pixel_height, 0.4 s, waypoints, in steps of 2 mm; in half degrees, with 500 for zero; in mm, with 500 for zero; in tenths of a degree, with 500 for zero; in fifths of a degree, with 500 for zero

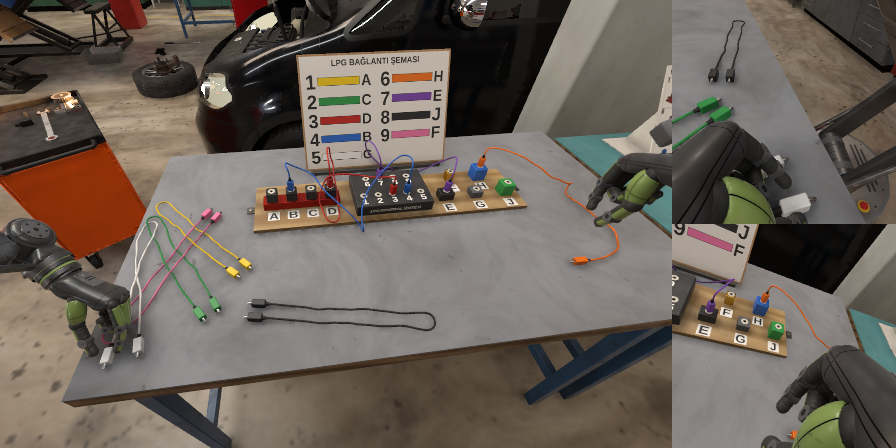R 425 338 363, -17 99 5, 24 0 97, 12, tips 15 28 124, 15 66 125, 6 44 74, -10 40 66, -21 39 60. L -403 531 223, 9 77 -63, -99 -1 -15, 12, tips 15 -28 125, 15 -66 126, 6 -44 74, -10 -40 65, -21 -39 59. Base. Head 4 45. Camera 1376, 0 71 70, 100 0 0

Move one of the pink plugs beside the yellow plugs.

R597210519500500500499t500500500i499501500m500500500r500501500l500500500 L083309467500479499500t500500500i500500500m500500500r500500500l500500500 B500500500 E499500
